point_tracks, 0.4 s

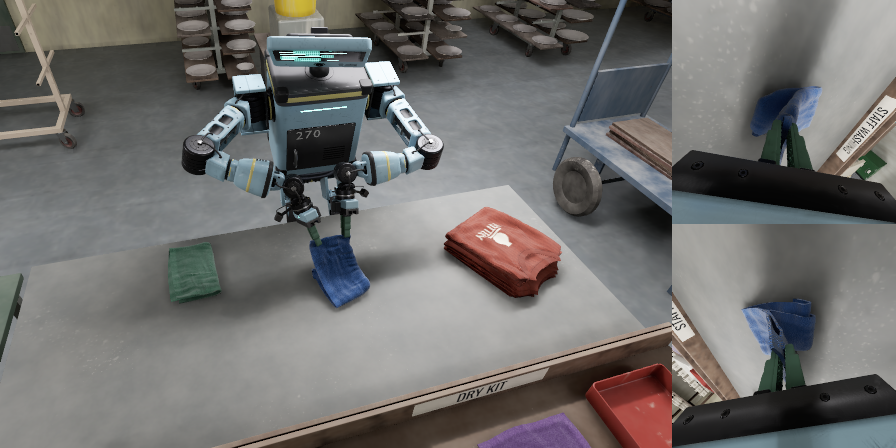R -63 59 1544, 36 87 32, -40 -16 90, 6. L 33 32 1582, 1 98 19, 40 17 -90, 10. Base. Camera 2004, 3 -75 -66
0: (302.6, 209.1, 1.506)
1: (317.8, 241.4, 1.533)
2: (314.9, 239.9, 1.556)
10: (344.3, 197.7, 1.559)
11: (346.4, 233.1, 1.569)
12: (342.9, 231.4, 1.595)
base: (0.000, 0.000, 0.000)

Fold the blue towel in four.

0: (303.1, 199.3, 1.474)
1: (319.3, 232.8, 1.492)
2: (316.7, 231.9, 1.515)
10: (345.9, 188.1, 1.526)
11: (348.7, 224.4, 1.529)
12: (345.7, 223.6, 1.552)
